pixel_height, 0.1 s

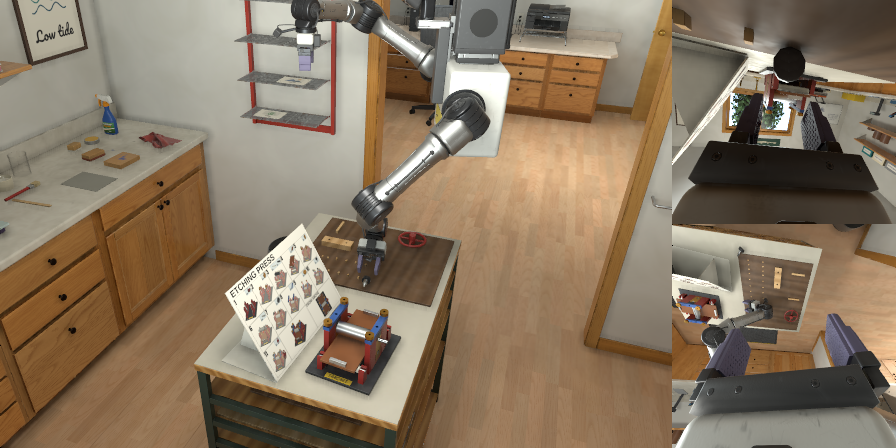R -95 496 1935, 0 100 0, 5 0 100, 94. L 122 1120 1616, -21 48 -85, 97 0 -24, 49. Base. Camera 1195, 0 50 86, 100 -1 0

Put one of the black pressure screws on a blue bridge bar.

R306062699 L366269067499500501500 B500500500
